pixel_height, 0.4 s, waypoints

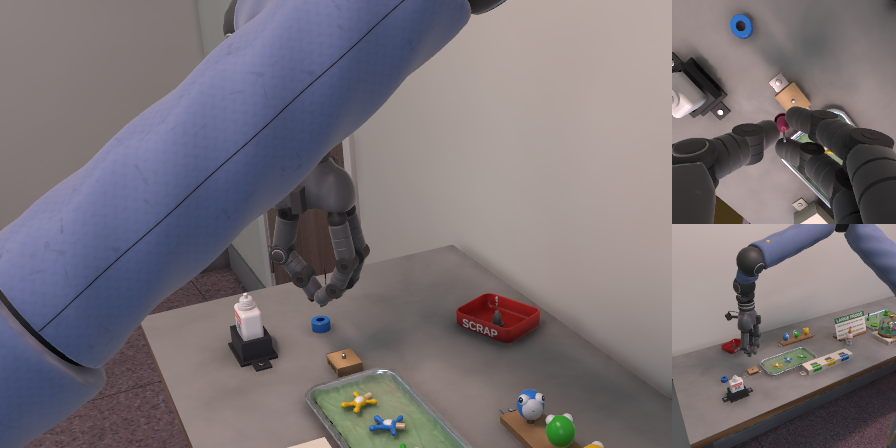R -60 516 1118, 2 100 1, 92 -2 -38, 0, tips 0 -15 175, 15 10 178, -15 3 176. Camera 638, -3 36 93, 100 9 0

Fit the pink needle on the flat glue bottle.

R272269139500500496500t500504498i500492497m500501500
